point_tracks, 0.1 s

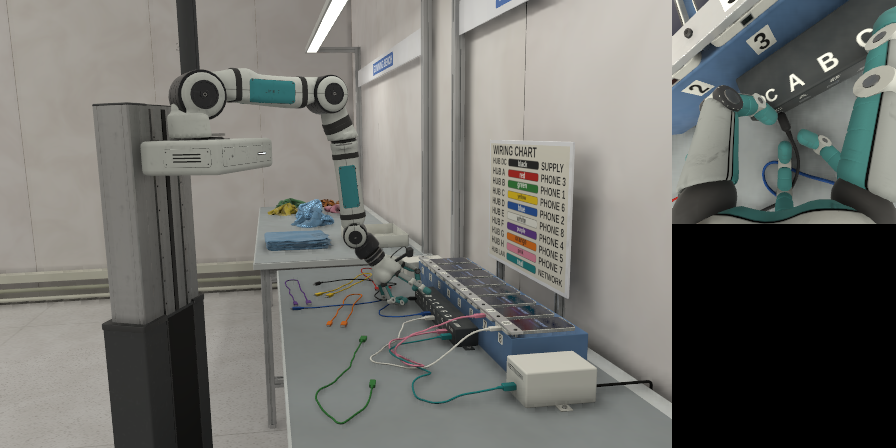R 221 216 1704, 66 74 15, -74 67 -7, 36, tips 0 -26 132, 113 -37 129, 14 20 132, -15 23 133, -113 -37 129. Base. Camera 1366, -3 -99 -16
0: (383.3, 266.2, 1.686)
1: (416.1, 289.0, 1.706)
2: (402.4, 301.8, 1.702)
3: (0.000, -0.026, 0.132)
4: (0.113, -0.037, 0.129)
5: (0.014, 0.020, 0.132)
6: (-0.015, 0.023, 0.133)
7: (-0.113, -0.037, 0.129)
base: (0.000, 0.000, 0.000)

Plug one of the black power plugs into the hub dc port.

0: (384.4, 265.9, 1.687)
1: (417.8, 288.2, 1.707)
2: (402.9, 302.0, 1.703)
3: (0.000, -0.033, 0.137)
4: (0.112, -0.036, 0.129)
6: (-0.016, 0.021, 0.133)
